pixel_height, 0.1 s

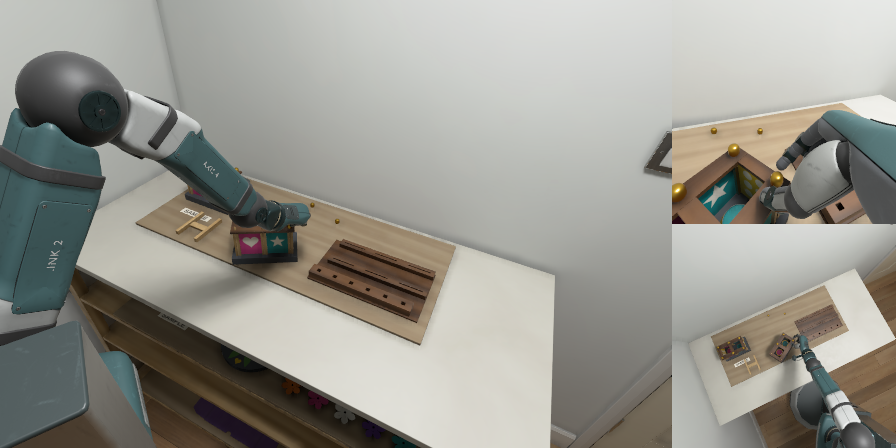R -95 591 748, -20 82 53, 94 0 35, 14, tips 16 27 125, 15 67 126, 7 44 71. Base. Camera 724, 3 62 79, 100 -4 0

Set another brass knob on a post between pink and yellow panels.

R288223134500500500501t500499500i500500500m500500503 B500500500
